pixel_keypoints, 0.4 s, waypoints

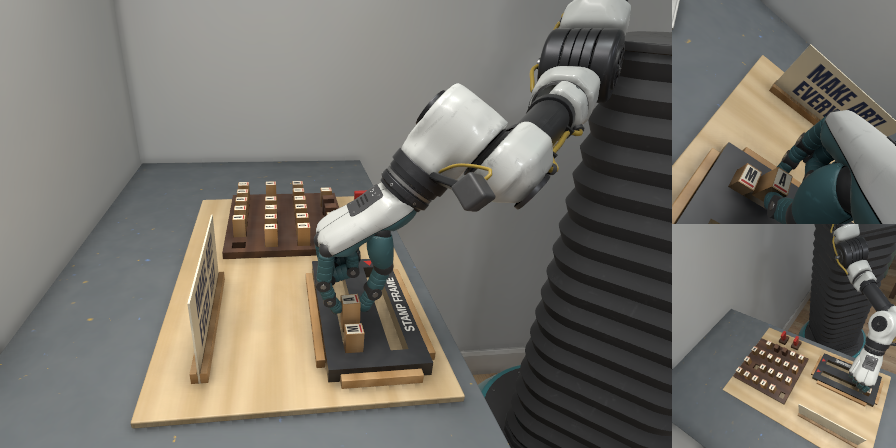R 16 89 528, -2 89 45, -99 4 -12, 7, tips 15 32 124, 16 62 125, 7 45 63, -10 43 56, -22 41 51. Base. Camera 387, 3 -89 -45

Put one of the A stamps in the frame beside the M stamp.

R522489512522629509505630511t501510497i502490497m500499500r500500500l501499501 B500500500
